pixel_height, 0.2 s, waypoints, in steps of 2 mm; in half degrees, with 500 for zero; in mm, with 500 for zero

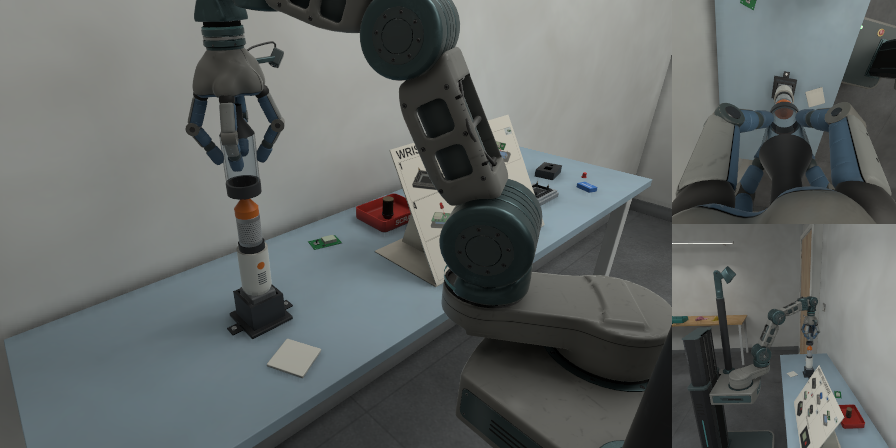R -161 230 695, 0 100 0, 6 0 -100, 48, tips 0 -31 156, 34 0 157, 0 35 157, -33 0 157. Camera 1322, -1 46 89, 100 3 0

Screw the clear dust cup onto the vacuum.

R239158541500500500485t500521491i469500485m500468484r532500484
